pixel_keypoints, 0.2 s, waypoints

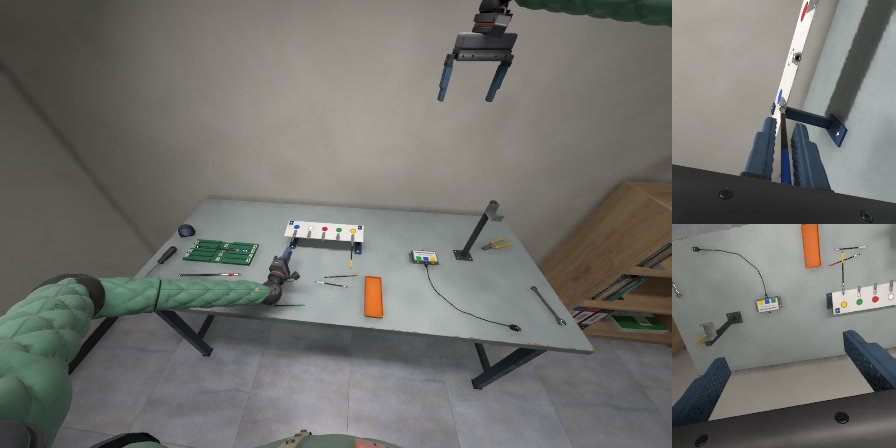R 328 -324 566, 0 74 67, -100 -3 3, 110. L -210 123 999, 19 -66 73, 6 75 66, 16. Camera 880, 0 -74 -67

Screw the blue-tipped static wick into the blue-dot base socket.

R649215499654308499602307500 L443573503455544497450536502
